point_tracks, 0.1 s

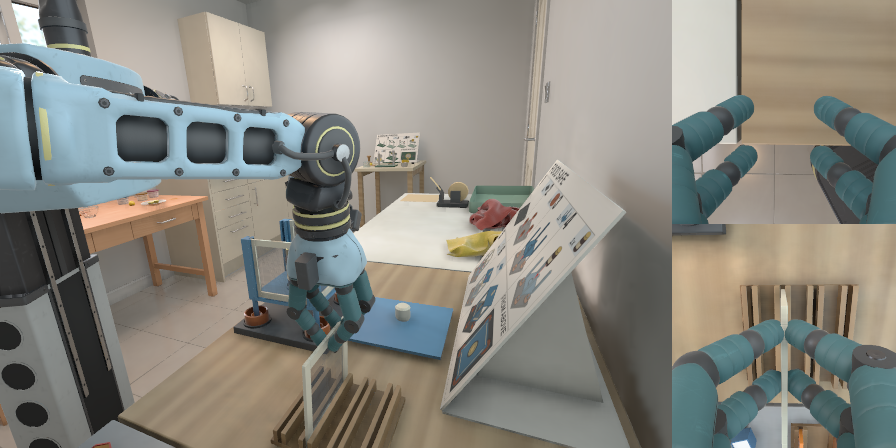R -2 128 424, 8 91 40, 91 9 -41, 0, tips 19 -7 131, 19 7 131, -19 7 131, -19 -7 130. L -40 -15 897, 42 90 9, -41 28 -87, 36, tips 19 26 131, 19 -26 131, -19 -26 131, -19 26 131. Base. Camera 349, -6 -96 -26
0: (323.5, 239.9, 0.377)
1: (325.8, 326.4, 0.428)
2: (340.7, 329.9, 0.420)
3: (0.019, -0.007, 0.131)
4: (0.019, 0.007, 0.131)
5: (-0.019, 0.007, 0.131)
6: (-0.019, -0.007, 0.130)
10: (299.3, 174.6, 0.886)
11: (314.4, 220.1, 0.873)
12: (324.1, 214.5, 0.921)
13: (0.019, 0.026, 0.131)
14: (0.019, -0.026, 0.131)
15: (-0.019, -0.026, 0.131)
16: (-0.019, 0.026, 0.131)
base: (0.000, 0.000, 0.000)

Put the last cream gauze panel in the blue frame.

0: (321.4, 215.8, 0.370)
1: (323.9, 306.7, 0.421)
2: (339.0, 309.9, 0.413)
3: (0.019, 0.009, 0.123)
4: (0.019, -0.016, 0.118)
5: (-0.019, -0.017, 0.117)
6: (-0.019, 0.015, 0.118)
10: (299.3, 174.6, 0.887)
11: (314.4, 220.1, 0.873)
12: (324.2, 214.5, 0.921)
16: (-0.019, 0.027, 0.131)
